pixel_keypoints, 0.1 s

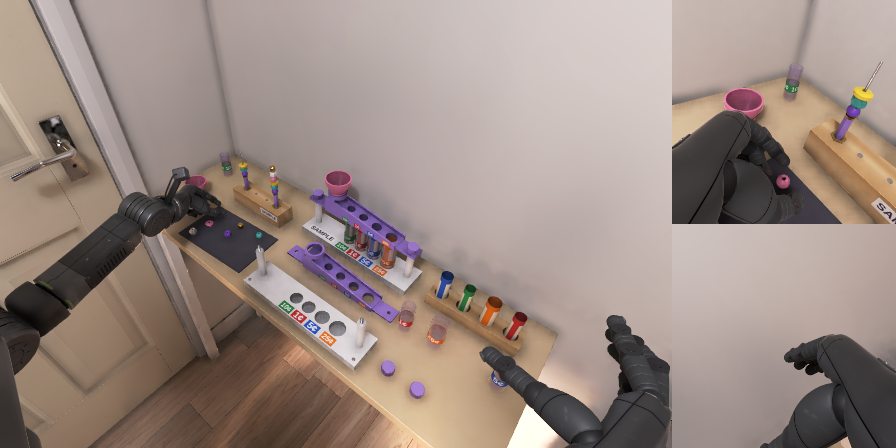R 206 114 356, -4 -44 90, 97 -24 -7, 96, tips 15 -12 123, 21 106 124, 4 106 125, -13 107 122, -28 104 102. L -292 -41 947, 63 27 73, 48 61 -63, 15, tips 15 -25 125, 15 -68 125, 6 -43 74, -10 -40 66, -21 -39 59. Base. Camera 659, 2 -73 -68

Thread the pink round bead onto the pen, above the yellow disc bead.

R818868500655698500779659500 L338450503385480503381468503t500500499i500500500m500500500r500500500l500500499 B500500500
